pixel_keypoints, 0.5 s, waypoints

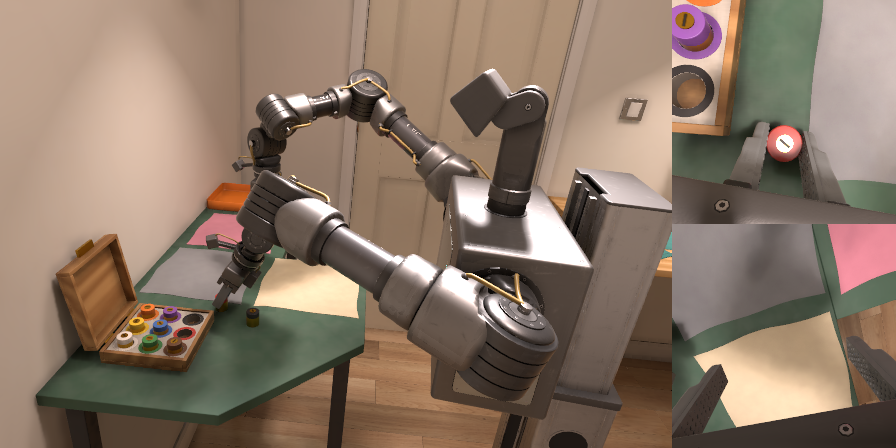R -182 -10 1224, -7 91 40, 20 -38 90, 110. L -266 172 1094, -53 74 42, 19 -38 90, 28. Base. Camera 642, 7 -91 -40

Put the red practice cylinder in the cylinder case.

R430427500 L407549496387601484383607507
